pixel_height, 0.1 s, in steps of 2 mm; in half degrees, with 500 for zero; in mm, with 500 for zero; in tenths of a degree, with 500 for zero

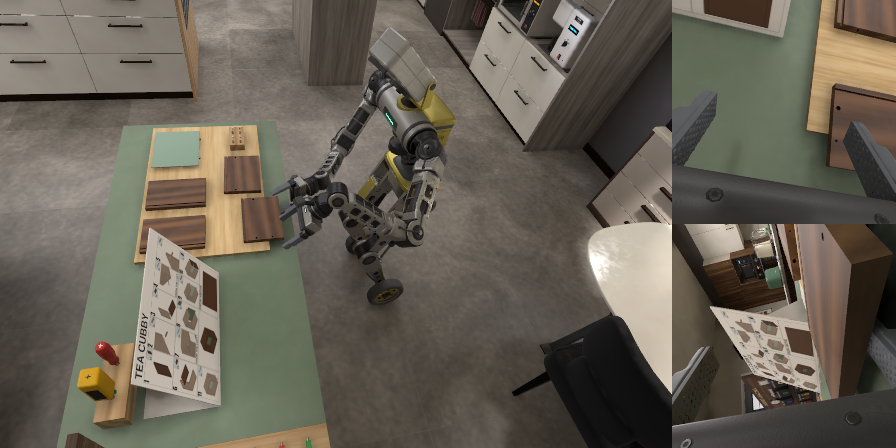R -106 1091 977, -81 7 -59, 6 100 4, 109. L -53 967 755, -70 71 -13, -18 0 98, 100. Base. Camera 2019, 8 77 63, 99 -11 0

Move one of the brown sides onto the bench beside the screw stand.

R274203463500500500501 L284230526 B500500500
